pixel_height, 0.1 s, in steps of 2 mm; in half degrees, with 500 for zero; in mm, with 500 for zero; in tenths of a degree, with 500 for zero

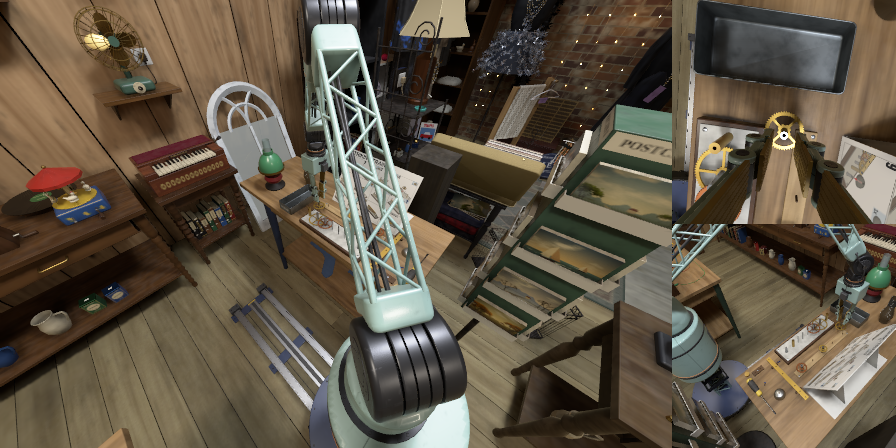R -89 724 946, 1 100 -2, 67 1 74, 30. Base. Camera 1598, 0 70 71, 100 0 0

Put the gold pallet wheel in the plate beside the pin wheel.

R318195437502500500500
